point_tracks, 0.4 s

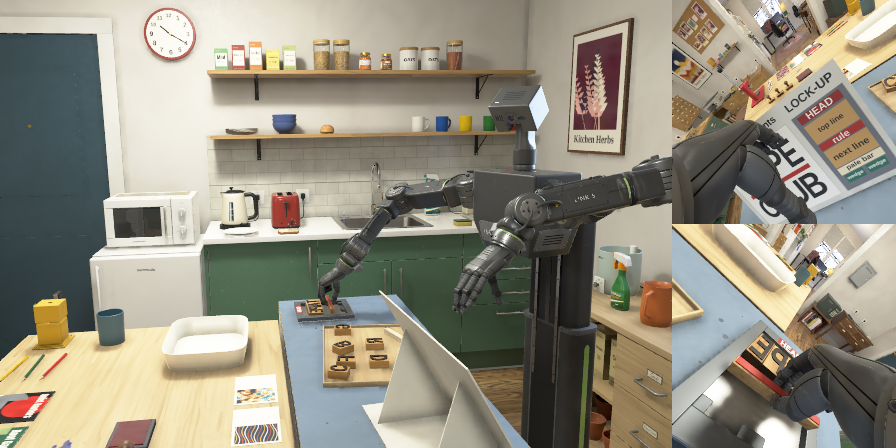R -22 262 1886, 1 98 19, -99 3 -11, 6, tips 12 29 104, 20 48 105, 6 49 105, -9 35 47, -18 35 43. L 279 155 1102, 1 99 17, 92 -8 38, 81, tips 13 10 103, 18 -89 104, 3 -90 105, -11 -90 102, -24 -88 86. Base. Camera 610, -1 -99 -16
0: (328.0, 266.3, 1.863)
1: (332.3, 300.7, 1.887)
2: (324.4, 301.1, 1.884)
3: (0.012, 0.029, 0.104)
4: (0.020, 0.048, 0.105)
5: (0.006, 0.049, 0.105)
6: (-0.009, 0.035, 0.047)
7: (-0.018, 0.035, 0.043)
10: (479.0, 242.3, 1.082)
11: (498.2, 298.9, 1.121)
12: (455.8, 305.6, 1.083)
13: (0.013, 0.010, 0.103)
14: (0.018, -0.089, 0.104)
15: (0.003, -0.090, 0.105)
16: (-0.011, -0.090, 0.102)
17: (-0.024, -0.088, 0.086)
base: (0.000, 0.000, 0.000)

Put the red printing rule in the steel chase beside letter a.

0: (327.8, 268.9, 1.872)
1: (331.4, 303.6, 1.891)
2: (325.5, 303.9, 1.889)
3: (0.016, 0.051, 0.094)
4: (0.018, 0.036, 0.101)
5: (0.004, 0.038, 0.100)
6: (-0.009, 0.036, 0.046)
7: (-0.018, 0.036, 0.042)
10: (479.0, 242.2, 1.082)
11: (498.1, 298.8, 1.121)
12: (455.7, 305.5, 1.083)
